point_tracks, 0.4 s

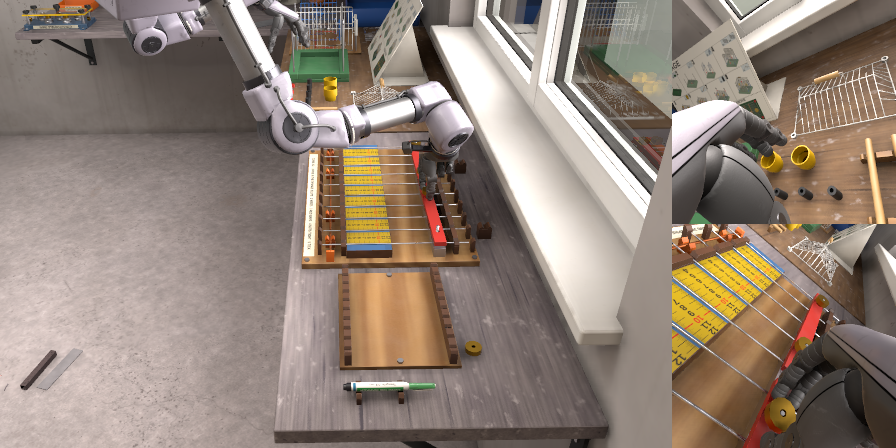R 205 -77 1417, 2 85 52, -3 -52 85, 28, tips 14 25 124, 22 68 125, 5 68 125, -11 41 63, -27 38 57. L -142 -525 1871, 1 84 54, -86 28 -42, 96, tips 15 12 123, 26 -105 124, 5 -106 125, -16 -106 122, -40 -102 103. Base. Camera 743, -1 -85 -53
0: (430.2, 139.1, 1.355)
1: (428.6, 193.8, 1.397)
2: (425.3, 183.6, 1.438)
3: (0.014, 0.025, 0.124)
4: (0.022, 0.068, 0.125)
5: (0.005, 0.068, 0.125)
6: (-0.011, 0.041, 0.063)
7: (-0.027, 0.038, 0.057)
10: (284.6, 2.9, 1.807)
11: (269.0, 48.1, 1.846)
12: (304.3, 41.7, 1.895)
13: (0.015, 0.012, 0.123)
14: (0.026, -0.105, 0.124)
15: (0.005, -0.106, 0.125)
16: (-0.016, -0.106, 0.122)
17: (-0.040, -0.102, 0.103)
base: (0.000, 0.000, 0.000)

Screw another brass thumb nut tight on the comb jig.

0: (430.4, 138.5, 1.354)
1: (436.4, 190.9, 1.405)
2: (417.9, 184.5, 1.431)
3: (0.014, 0.025, 0.125)
5: (0.005, 0.068, 0.126)
6: (-0.011, 0.040, 0.064)
10: (284.5, 2.8, 1.807)
11: (268.9, 48.0, 1.847)
12: (304.1, 41.6, 1.895)
